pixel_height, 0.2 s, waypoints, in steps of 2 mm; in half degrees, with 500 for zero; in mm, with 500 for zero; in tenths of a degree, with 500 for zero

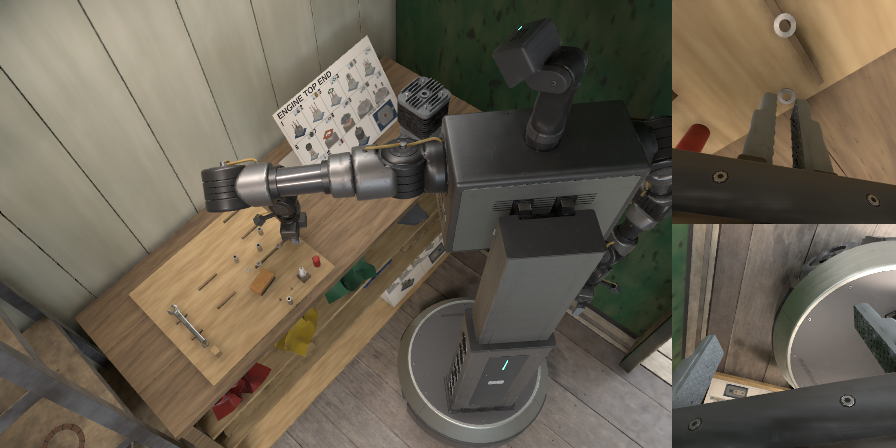R 634 1794 766, 0 100 0, -22 0 -97, 110. L -252 1437 834, 0 100 0, 2 0 100, 14. Base. Camera 2332, -8 85 52, 100 9 0

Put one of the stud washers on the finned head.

R575295269 L296236444500500501510 B500500500
